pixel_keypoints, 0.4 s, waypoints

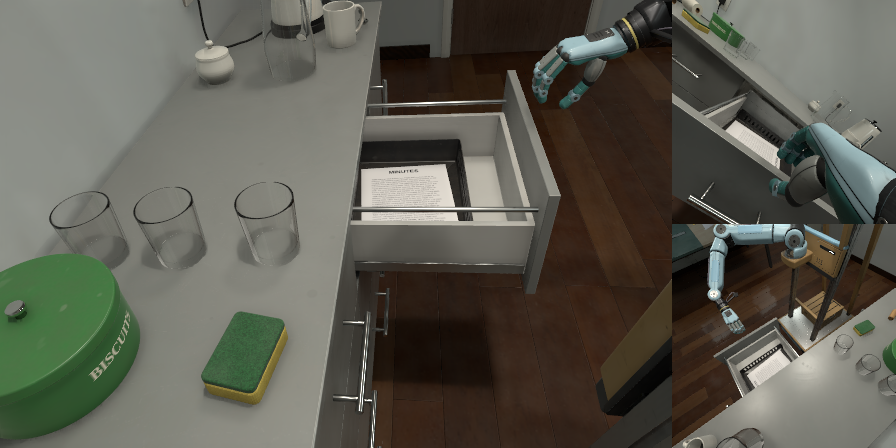R 408 -236 899, -27 70 66, -96 -25 -12, 30, tips 14 24 125, 21 69 125, 4 69 125, -12 70 122, -28 72 109. Camera 1299, -10 -75 -66

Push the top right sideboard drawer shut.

R779301559736381552715360543t500500500i500501500l500500500
